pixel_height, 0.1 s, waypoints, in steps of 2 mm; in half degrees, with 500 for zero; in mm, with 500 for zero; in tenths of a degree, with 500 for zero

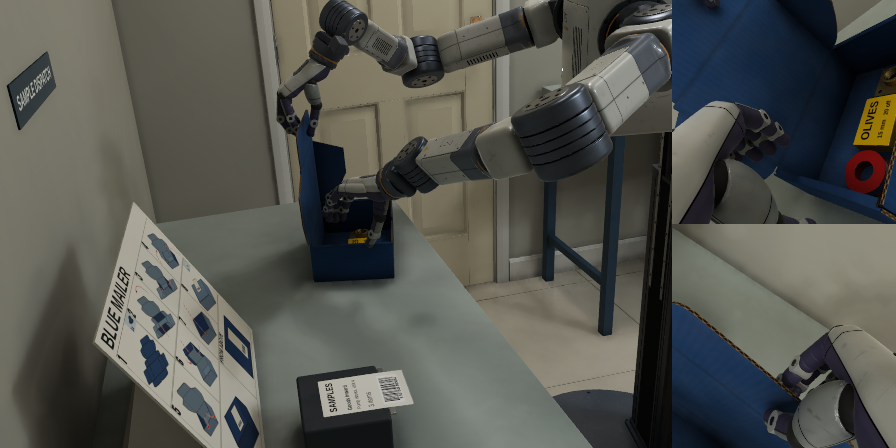R -99 376 1381, 3 100 0, -100 3 -6, 7, tips 15 34 124, 21 53 126, 4 59 125, -13 52 122, -28 57 109. L -12 526 1229, -34 93 14, 59 33 -73, 70, tips 16 -4 125, 21 -89 126, 4 -89 126, -13 -89 122, -28 -91 108. Base. Camera 1440, -3 39 92, 100 9 0

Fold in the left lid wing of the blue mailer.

R302130532500501499493t500505500i500497499m500495500r500499500l500497500 L347235457506525526501t500500500i500500500m500499500r500500500l500500500 B500500500
